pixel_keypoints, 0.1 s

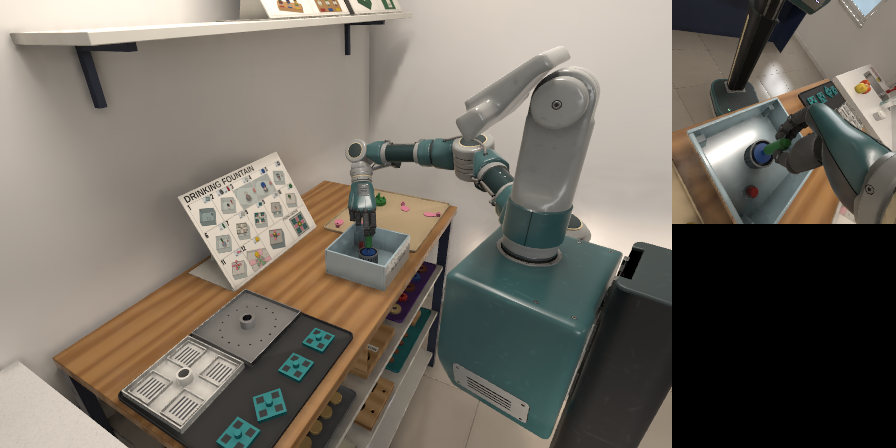R 94 17 1122, 5 88 48, -1 48 -88, 14, tips 15 33 124, 24 61 125, 6 61 125, -10 42 58, -22 41 52. Base. Camera 1565, -3 -88 -48

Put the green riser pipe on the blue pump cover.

R531453501531506497532511508t501505498i499497500m500497499r500500500l500500500 B500500500
